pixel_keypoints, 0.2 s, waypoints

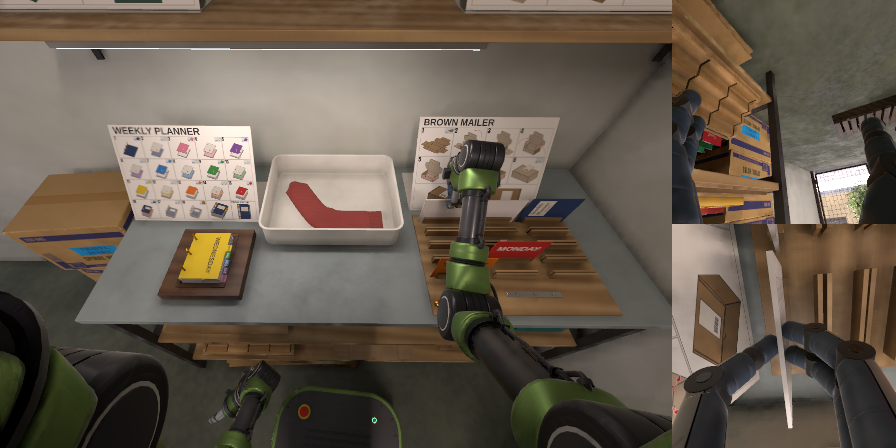R 351 -69 822, 13 60 79, -1 80 -60, 1, tips 0 -11 146, 12 7 147, -12 7 147. L -351 573 898, -48 41 77, -52 57 -63, 126, tips 0 75 145, 12 -74 147, -12 -74 147. Base. Head 6 53. Camera 1522, 0 -61 -80

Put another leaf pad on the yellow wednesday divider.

R627408463617452466618456473t500520489i500483491m500485492 L401761500 B500500500 E500500
